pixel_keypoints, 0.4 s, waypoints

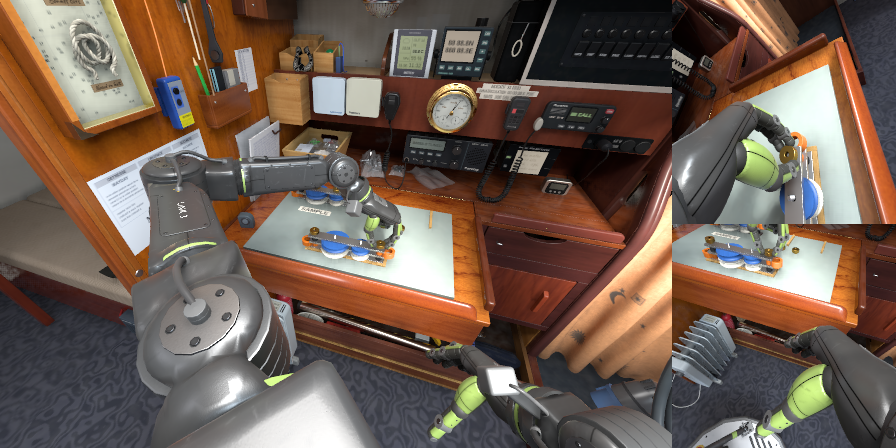R 154 258 418, -51 64 57, 29 -50 82, 96, tips 15 -12 123, 21 106 124, 4 106 125, -13 107 122, -28 104 102. L 112 47 669, -1 78 62, -100 4 -6, 17, tips 16 -30 124, 24 -62 125, 7 -63 125, -10 -41 57, -21 -41 52. Base. Head 59 38. Camera 525, 0 -78 -62

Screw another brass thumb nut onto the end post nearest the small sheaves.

R663705501598807501597695501 L549467499540523510548529491t499486496i499506498m500507497r499498499l500500500 B500500500
